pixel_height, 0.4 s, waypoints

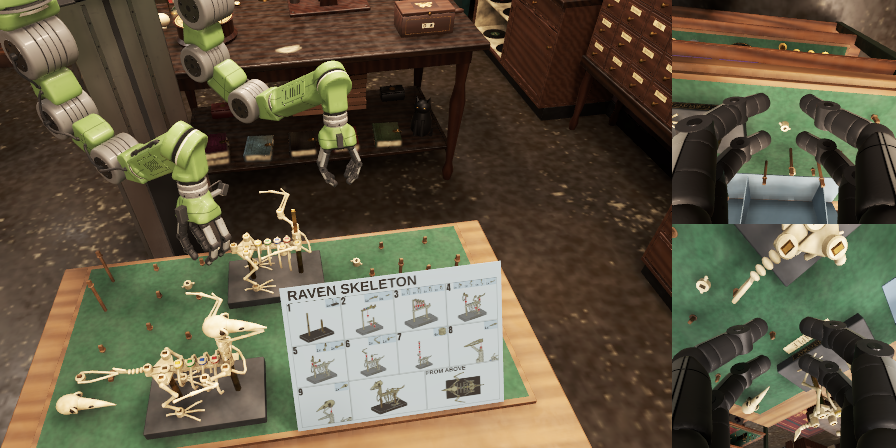R -317 781 750, 1 98 -22, 86 -12 -49, 25, tips 19 -21 146, 18 21 147, -18 21 147, -18 -21 147. L -20 797 1024, 4 98 -20, 98 0 19, 24, tips 18 20 147, 18 -20 146, -18 -19 146, -18 19 146. Base. Camera 979, -3 69 73, 100 4 0

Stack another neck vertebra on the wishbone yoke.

R180275084517553497501i500500500m500500500r500501500 L339177182500500500501i500500500m500500500r500500500 B500500500
